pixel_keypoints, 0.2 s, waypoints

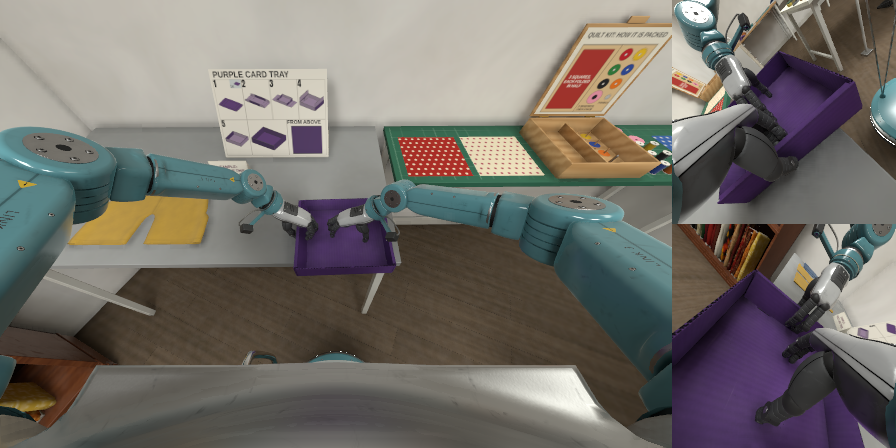R 39 37 686, -1 57 82, -98 -18 11, 85, tips 15 -3 124, 21 97 126, 4 97 125. L -106 35 678, -2 57 82, -100 2 -3, 18, tips 15 -34 123, 22 -66 125, 4 -67 125. Base. Head 0 55. Camera 600, 0 -57 -82

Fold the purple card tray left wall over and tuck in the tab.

R516485513528524511497516510t501502501i500499500m499503501 L456479500459516501466515499t503476490i499518494m500512495 B500500500
